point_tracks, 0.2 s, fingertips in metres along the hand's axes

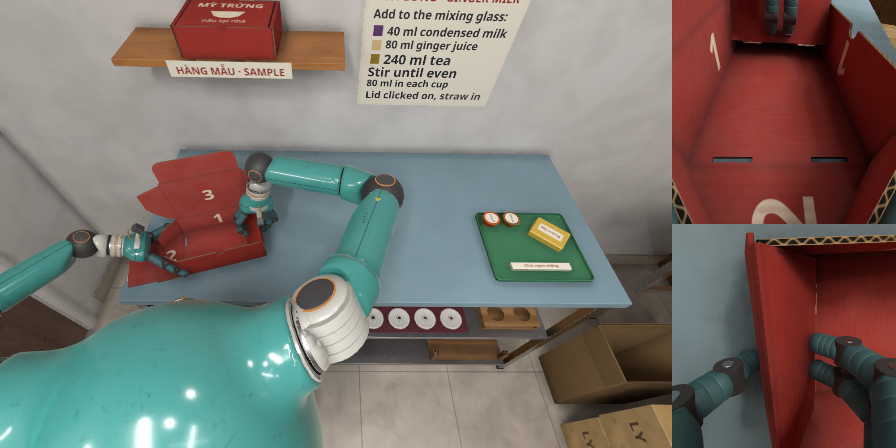R -236 12 967, -24 63 74, -93 8 -36, 35, tips 0 -26 145, 12 26 146, -12 26 146. L -429 68 942, 88 8 46, 24 77 -59, 126, tips 0 83 142, 12 -89 139, -12 -84 142. Base. Camera 833, 2 -60 -80
0: (256.3, 199.1, 0.878)
1: (263.4, 226.3, 0.977)
2: (244.0, 227.9, 0.957)
3 thumb: (0.000, -0.026, 0.145)
4 index: (0.012, 0.026, 0.146)
5 middle: (-0.012, 0.026, 0.146)
10: (134.8, 245.1, 0.887)
11: (183.2, 269.1, 0.899)
12: (184.6, 227.1, 0.986)
13 thumb: (0.000, 0.083, 0.142)
14 index: (0.012, -0.089, 0.139)
15 middle: (-0.012, -0.084, 0.142)
base: (0.000, 0.000, 0.000)

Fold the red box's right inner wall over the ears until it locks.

0: (256.5, 200.7, 0.883)
1: (264.0, 227.3, 0.982)
2: (247.3, 229.1, 0.966)
3 thumb: (0.000, -0.022, 0.144)
4 index: (0.012, 0.021, 0.145)
5 middle: (-0.012, 0.021, 0.145)
10: (135.2, 245.2, 0.887)
11: (183.5, 269.3, 0.900)
12: (185.0, 227.1, 0.986)
13 thumb: (0.000, 0.075, 0.146)
14 index: (0.012, -0.084, 0.142)
15 middle: (-0.012, -0.074, 0.147)
